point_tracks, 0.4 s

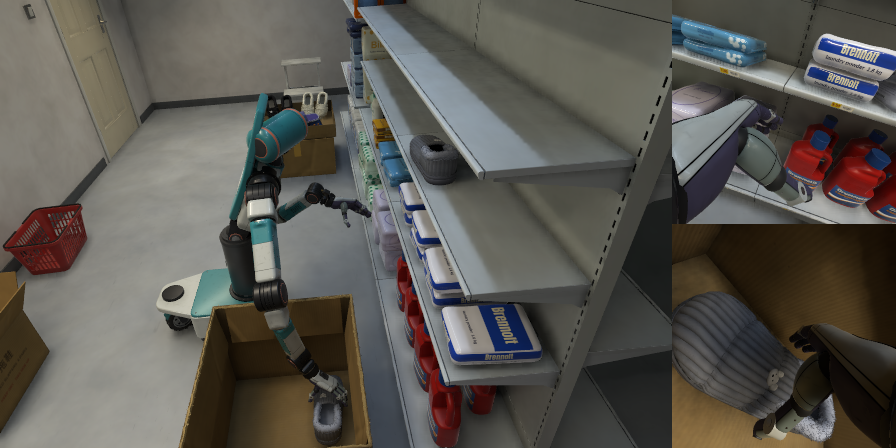R -29 674 1646, 1 97 24, 100 1 -6, 93, tips 15 -20 116, 21 116 112, 4 116 116, -13 117 112, -29 112 90. L 98 -22 1845, 52 83 -21, -82 41 -41, 93, tips 15 10 122, 21 -103 119, 4 -105 123, -13 -106 119, -28 -102 98. Camera 1559, -6 -83 -56
0: (326.9, 371.8, 1.617)
1: (312.5, 399.3, 1.650)
2: (342.1, 400.3, 1.642)
3: (0.015, -0.020, 0.116)
4: (0.021, 0.116, 0.112)
5: (0.004, 0.116, 0.116)
6: (-0.013, 0.117, 0.112)
7: (-0.029, 0.112, 0.090)
10: (343.2, 195.1, 1.869)
11: (347.3, 223.4, 1.822)
12: (368.3, 212.6, 1.868)
13: (0.015, 0.010, 0.122)
14: (0.021, -0.103, 0.119)
15: (0.004, -0.105, 0.123)
16: (-0.013, -0.106, 0.119)
17: (-0.028, -0.102, 0.098)

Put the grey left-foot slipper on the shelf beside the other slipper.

0: (327.4, 379.6, 1.644)
1: (313.3, 406.5, 1.676)
2: (342.4, 407.6, 1.669)
3: (0.015, -0.017, 0.118)
4: (0.021, 0.113, 0.113)
5: (0.004, 0.114, 0.116)
6: (-0.012, 0.116, 0.113)
7: (-0.029, 0.112, 0.091)
10: (343.0, 195.2, 1.869)
11: (347.1, 223.5, 1.821)
12: (368.1, 212.8, 1.867)
